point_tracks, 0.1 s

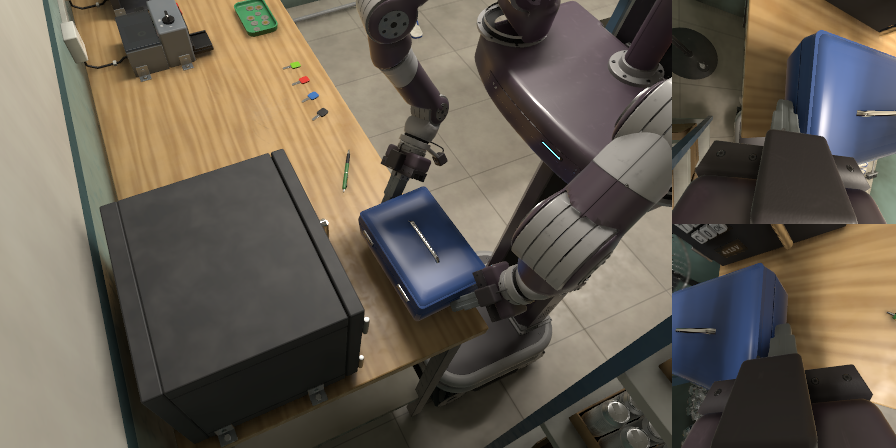R 116 -45 1106, -37 90 21, -60 -41 69, 0. L 242 157 975, -56 36 75, -32 -92 22, 0. Camera 982, 0 -55 -83
0: (409.2, 152.0, 1.080)
1: (390.5, 204.3, 1.099)
2: (384.5, 200.8, 1.113)
10: (508.9, 287.0, 0.886)
11: (456.9, 298.6, 0.978)
12: (460.7, 308.4, 0.973)

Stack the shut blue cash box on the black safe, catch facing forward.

0: (410.6, 153.4, 1.079)
1: (393.1, 206.2, 1.095)
2: (386.8, 203.0, 1.109)
10: (508.1, 285.3, 0.888)
11: (455.8, 295.0, 0.980)
12: (459.4, 304.9, 0.976)
